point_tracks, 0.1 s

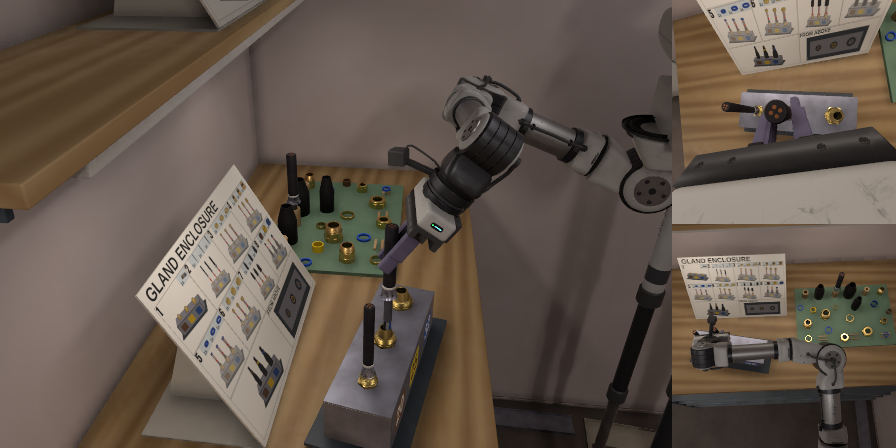R 76 52 859, -56 70 44, 8 -49 87, 19. Base. Camera 708, -1 -87 -49
0: (439.2, 199.7, 0.806)
1: (386.8, 265.4, 0.842)
2: (386.8, 251.0, 0.876)
base: (0.000, 0.000, 0.000)

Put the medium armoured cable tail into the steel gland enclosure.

0: (436.3, 200.7, 0.807)
1: (384.4, 262.5, 0.852)
2: (384.4, 255.1, 0.870)
